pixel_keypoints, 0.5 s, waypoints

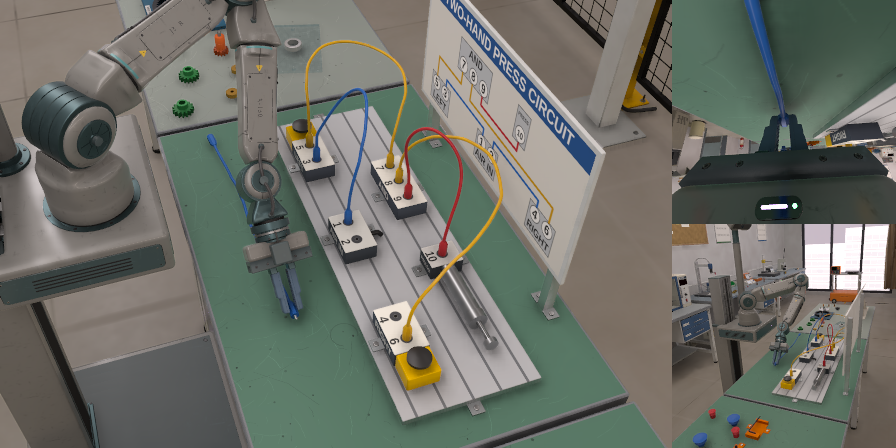R -79 143 1397, 26 97 5, 93 -26 25, 14. Camera 1928, 0 -70 -72

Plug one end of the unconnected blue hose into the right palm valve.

R474490428468587463480587457
